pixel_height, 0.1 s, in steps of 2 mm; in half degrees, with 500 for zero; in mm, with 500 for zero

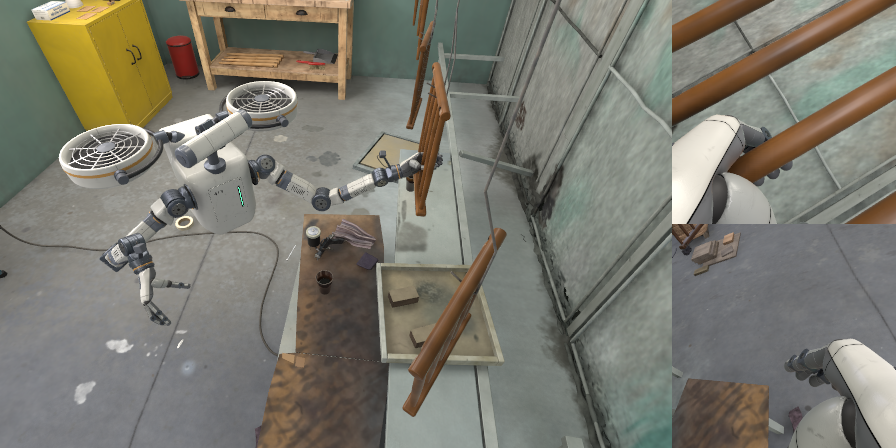R -483 974 620, 79 60 -10, -32 28 -90, 96, tips 15 -12 123, 21 106 124, 4 106 125, -13 107 122, -28 104 102. L 383 844 1163, 81 -29 -52, -51 11 -85, 48, tips 15 -15 125, 21 -78 125, 4 -78 125, -13 -78 121, -27 -80 109. Camera 1768, 0 71 70, 100 0 0

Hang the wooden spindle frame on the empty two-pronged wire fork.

Rt500500500 L431160459500486500501t500500500i500500500m500500500r500500500l500501500
